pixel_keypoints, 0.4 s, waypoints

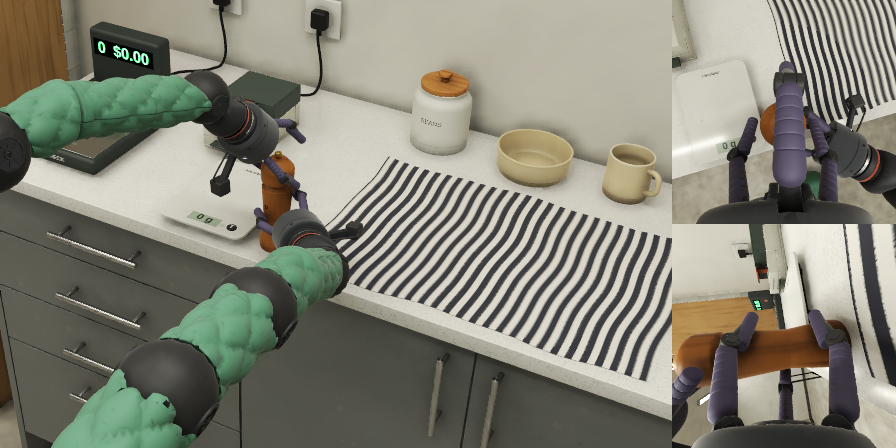R -92 -24 1702, -30 -40 87, 48 72 50, 65. L -83 -100 1649, 44 34 83, 89 -6 -45, 80. Camera 1914, 5 -83 -56

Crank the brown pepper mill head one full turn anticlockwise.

R464521500435458504454497497 L395355516468412485435405507
